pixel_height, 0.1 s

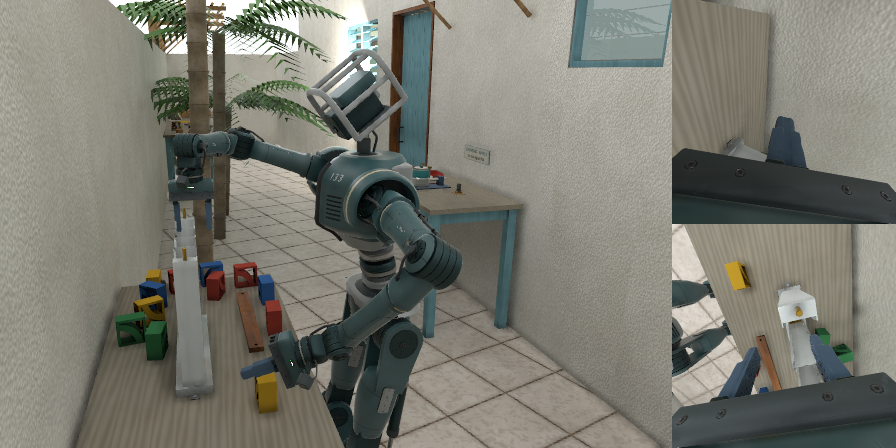R -371 393 1376, 1 100 0, -97 1 -26, 64. L -192 633 1054, -94 34 -1, -34 -94 1, 0. Base. Camera 865, 0 27 96, 100 0 0

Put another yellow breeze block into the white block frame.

R207230464500500500500 B500500500
